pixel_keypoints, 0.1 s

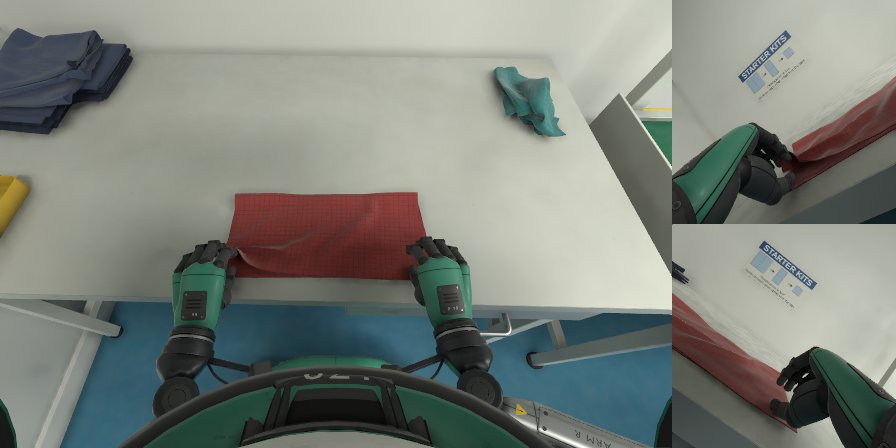R 138 65 535, -7 -24 97, -7 -97 -24, 19, tips 17 30 125, 21 65 125, 4 64 126, -13 65 122, -27 67 109. L -188 70 537, -1 -26 97, 1 97 26, 16, tips 15 -33 123, 21 -64 125, 4 -64 125, -13 -64 122, -27 -67 110. Base. Head 0 54. Camera 1303, 0 -50 -87

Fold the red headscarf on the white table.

R610598507582571507581535504t498493501i500500500m500500500r500500500l500500500 L366607502395574503393541501t500506501i500500500m500500500r500500500l500500500 B500500500
